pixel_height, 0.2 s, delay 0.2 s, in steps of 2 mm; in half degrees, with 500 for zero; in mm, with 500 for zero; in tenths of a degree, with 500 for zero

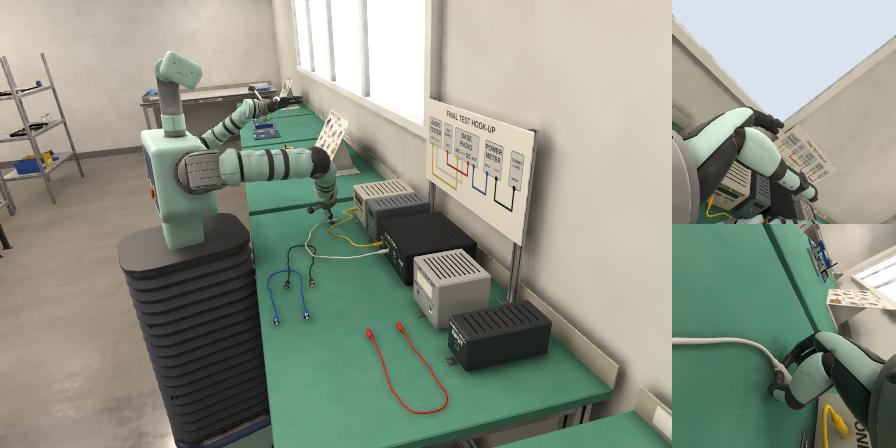R -66 703 1554, 24 97 6, -23 0 97, 2, tips 17 30 90, 15 50 93, 5 38 53. L -196 242 1670, 44 -18 -88, -90 -3 -44, 81, tips 13 10 103, 18 -89 104, 3 -89 105. Base. Camera 1553, -3 42 91, 100 7 0

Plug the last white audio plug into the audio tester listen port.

R331222424500500500513t498489500i499510498m500499505 L288099656500500500500 B500500500
